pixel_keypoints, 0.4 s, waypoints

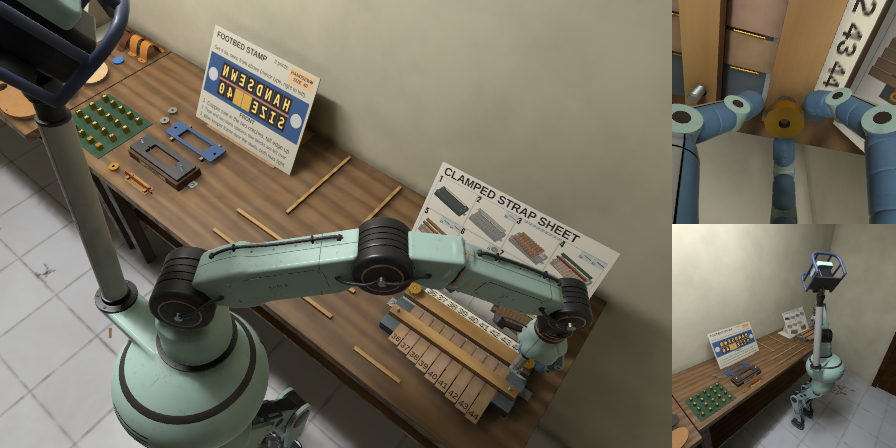R 413 297 1115, 1 62 79, 82 -45 34, 35, tips 0 -26 147, 22 13 146, -22 13 146. Base. Camera 1954, 0 -61 -79

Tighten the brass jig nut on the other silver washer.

R706667500691720495687688505t500501499i500500500m500500500
